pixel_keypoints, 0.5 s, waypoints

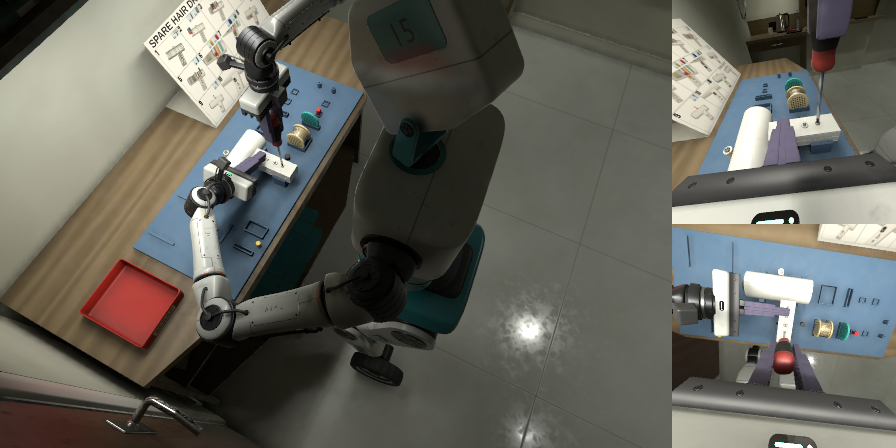R -151 -225 1077, 0 44 90, 47 -79 39, 29. L -206 -183 1209, 41 -52 75, 89 41 -20, 0. Base. Camera 1091, 0 -44 -90

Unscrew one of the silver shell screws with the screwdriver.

R433313501441368507437360496 L399429501427402502421398502 B500500500
